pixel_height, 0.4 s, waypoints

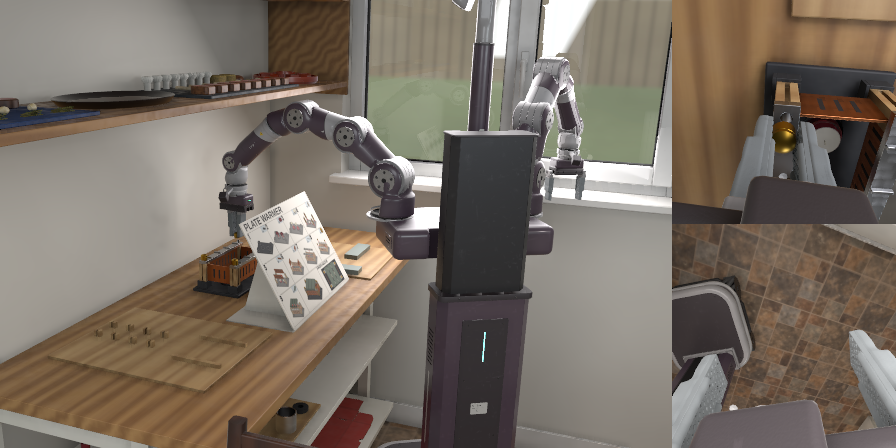R 746 482 2213, 0 100 0, 98 0 17, 94. L -294 591 2089, 0 100 1, 88 0 -47, 18. Base. Camera 717, 1 26 97, 100 -2 0

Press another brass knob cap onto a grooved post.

R563195235500500500500 L237232124500500500482 B500500500
